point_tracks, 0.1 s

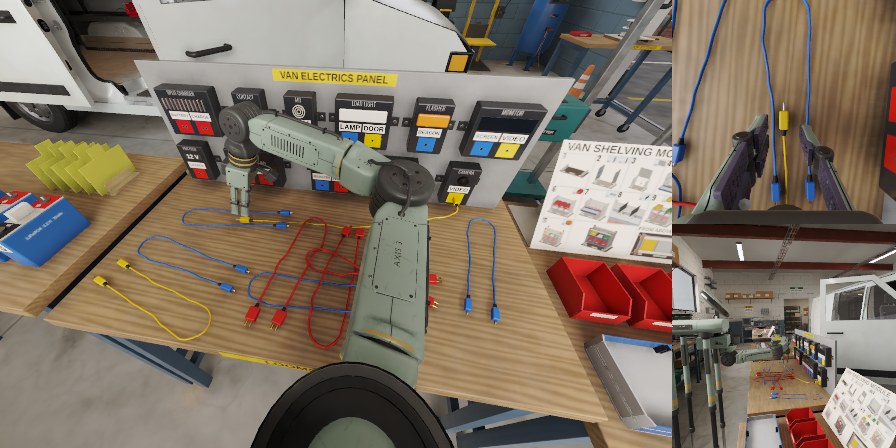R -261 -56 694, -26 65 71, 10 -71 69, 36. Base. Head 8 46. Camera 531, 0 -70 -72
0: (242.1, 168.8, 0.608)
1: (238.9, 210.0, 0.674)
2: (246.1, 196.8, 0.713)
base: (0.000, 0.000, 0.000)
head: (0.146, 0.802)

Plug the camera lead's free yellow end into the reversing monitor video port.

0: (244.7, 175.8, 0.622)
1: (240.7, 216.4, 0.685)
2: (248.5, 201.5, 0.729)
